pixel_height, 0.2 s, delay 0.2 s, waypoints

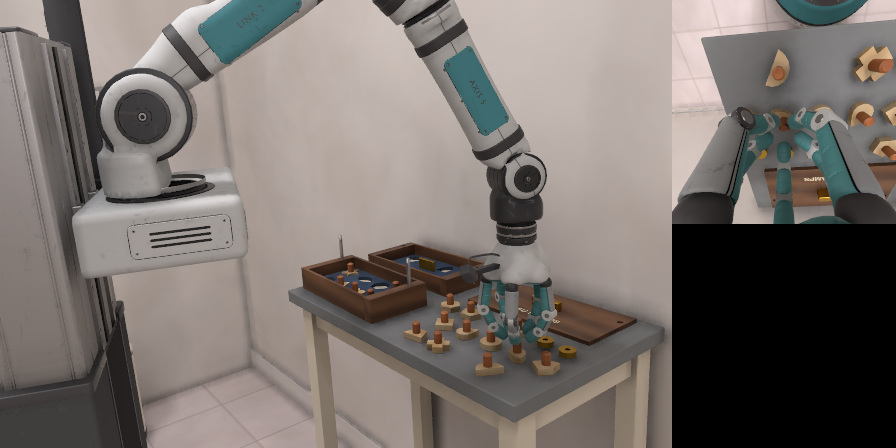R 257 414 887, 0 100 0, 42 0 91, 27, tips 0 -21 146, 20 -7 146, 13 17 147, -13 18 147, -21 -7 147. Base. Camera 463, -2 24 97, 100 8 0

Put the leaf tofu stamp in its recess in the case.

R516332046500500500498i499500500m498498499r501499500l502501499 B500500500
